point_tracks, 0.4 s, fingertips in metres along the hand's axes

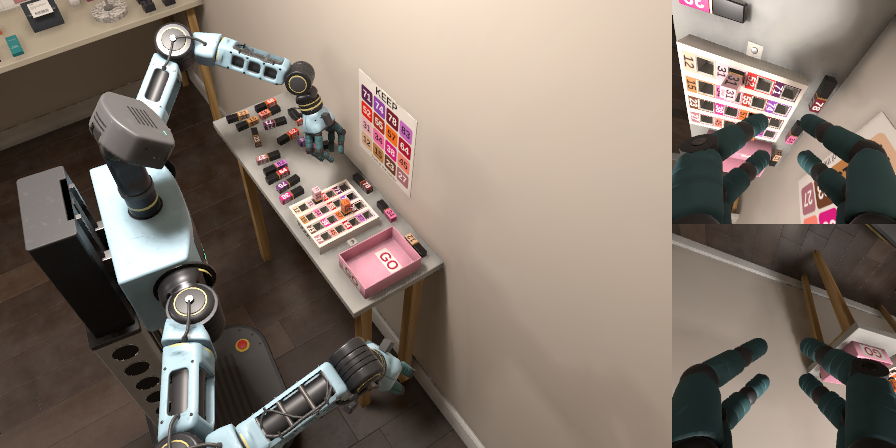R 102 279 1106, 32 25 92, -80 -45 40, 27, tips 19 -22 131, 19 21 131, -19 21 131, -19 -21 131. L -15 -191 1525, 33 76 56, 62 -62 48, 26, tips 19 21 131, 19 -21 132, -19 -21 131, -19 21 131. Base. Camera 1228, -4 -62 -78
0: (371.5, 365.4, 0.996)
1: (397.6, 373.5, 1.097)
2: (377.4, 360.1, 1.115)
3 thumb: (0.019, -0.022, 0.131)
4 index: (0.019, 0.021, 0.131)
5 middle: (-0.019, 0.021, 0.131)
6 ring: (-0.019, -0.021, 0.131)
10: (313.6, 112.8, 1.458)
11: (334.8, 147.0, 1.536)
12: (324.1, 156.6, 1.514)
13 thumb: (0.019, 0.021, 0.131)
14 index: (0.019, -0.021, 0.132)
15 middle: (-0.019, -0.021, 0.131)
16 ring: (-0.019, 0.021, 0.131)
base: (0.000, 0.000, 0.000)

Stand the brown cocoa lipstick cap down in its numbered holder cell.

0: (371.3, 365.1, 0.996)
1: (397.4, 373.2, 1.097)
2: (377.3, 359.8, 1.116)
10: (273.8, 77.3, 1.517)
11: (286.3, 102.1, 1.629)
12: (286.8, 114.0, 1.604)
15 middle: (-0.019, -0.020, 0.131)
16 ring: (-0.019, 0.020, 0.131)
